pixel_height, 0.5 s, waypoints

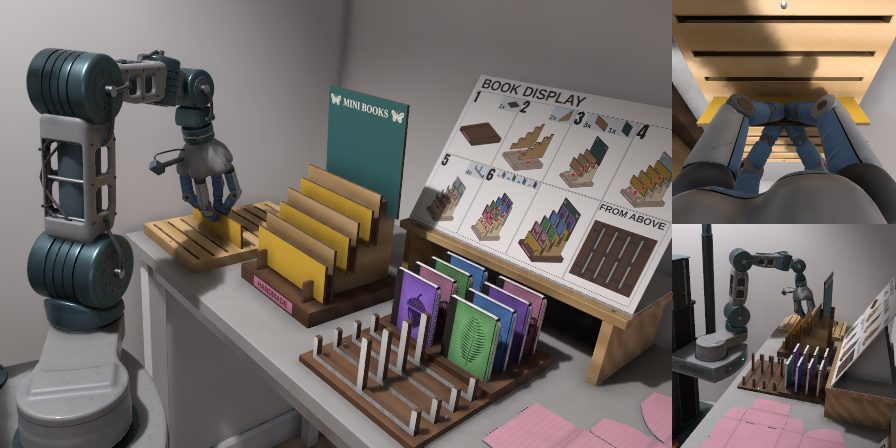R -214 425 1110, 17 98 14, 7 -15 99, 6, tips 0 -12 155, 12 0 157, 0 13 156, -13 0 156. Base. Camera 492, 3 36 93, 100 -8 0

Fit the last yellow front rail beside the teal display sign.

R220186123506500501494t500521486i467500474m500466475r533500475 B500500500
